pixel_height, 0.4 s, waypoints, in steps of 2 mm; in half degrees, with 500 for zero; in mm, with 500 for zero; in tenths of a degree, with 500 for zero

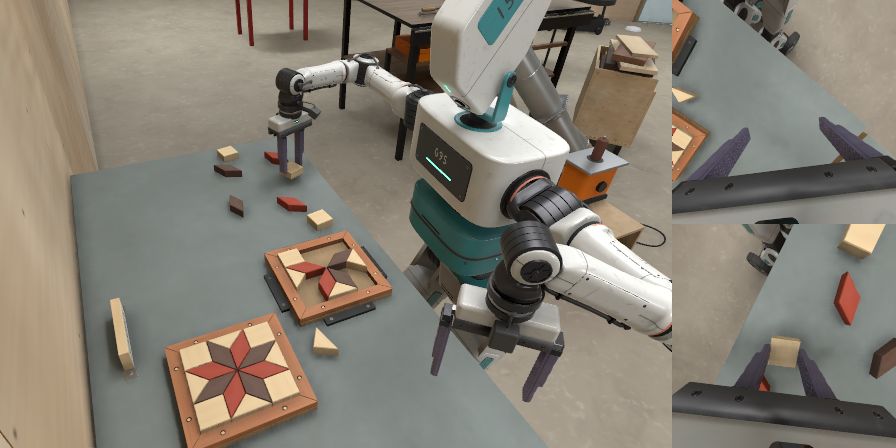R -103 747 1230, 0 100 0, -67 0 -74, 50. L 252 629 428, 0 100 0, 95 0 -30, 128. Base. Camera 1657, 3 62 79, 100 -4 0

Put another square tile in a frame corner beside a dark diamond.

R295163475500500500490 L480377514 B500500500
